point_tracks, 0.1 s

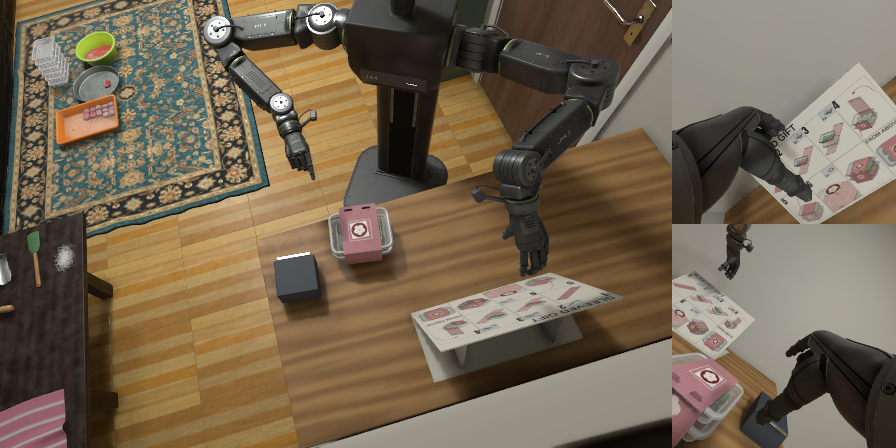R -68 -142 1201, 32 87 38, 15 35 -93, 55, tips 12 -7 104, 12 85 105, 6 36 62, -8 34 55, -18 33 50. L 385 64 932, 13 51 85, -25 -81 53, 79, tips 12 7 104, 18 -85 105, 3 -86 105, -10 -86 102, -23 -85 88. Base. Camera 2049, -9 -42 -90
0: (294.8, 130.5, 1.156)
1: (309.1, 168.5, 1.236)
2: (311.6, 175.0, 1.167)
3: (0.012, -0.007, 0.104)
4: (0.012, 0.085, 0.105)
5: (0.006, 0.036, 0.062)
6: (-0.008, 0.034, 0.055)
7: (-0.018, 0.033, 0.050)
10: (528.0, 224.2, 0.830)
11: (503.8, 233.6, 0.958)
12: (525.6, 272.8, 0.906)
13: (0.012, 0.007, 0.104)
14: (0.018, -0.085, 0.105)
15: (0.003, -0.086, 0.105)
16: (-0.010, -0.086, 0.102)
17: (-0.023, -0.085, 0.088)
base: (0.000, 0.000, 0.000)

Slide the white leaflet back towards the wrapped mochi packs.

done
